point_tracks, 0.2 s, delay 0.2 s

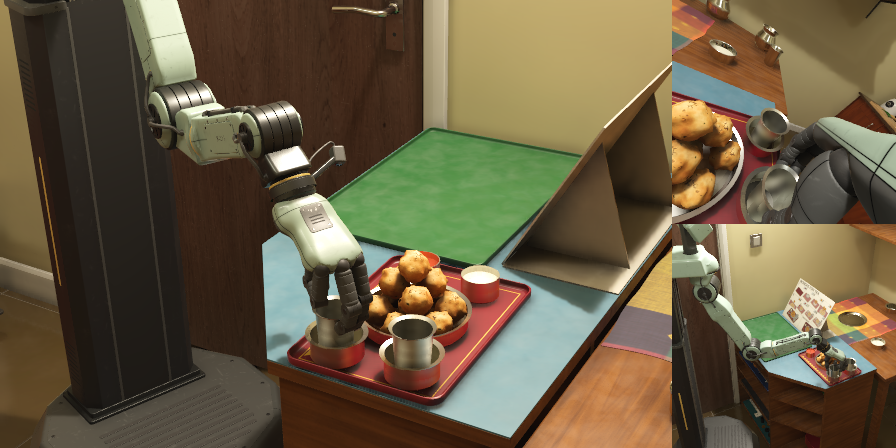R 0 119 1532, 3 89 45, 52 37 -77, 48, tips 19 19 149, 31 87 150, 8 86 150, -13 51 68. Camera 861, -3 -90 -44
0: (332.2, 231.8, 1.478)
1: (322.7, 299.4, 1.558)
2: (348.4, 320.6, 1.506)
3: (0.019, 0.019, 0.149)
4: (0.031, 0.087, 0.150)
5: (0.008, 0.086, 0.150)
6: (-0.013, 0.051, 0.068)

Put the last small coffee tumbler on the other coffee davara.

0: (332.4, 231.2, 1.478)
1: (322.5, 298.7, 1.559)
2: (348.8, 320.4, 1.505)
3: (0.019, 0.018, 0.149)
4: (0.031, 0.088, 0.150)
5: (0.008, 0.087, 0.150)
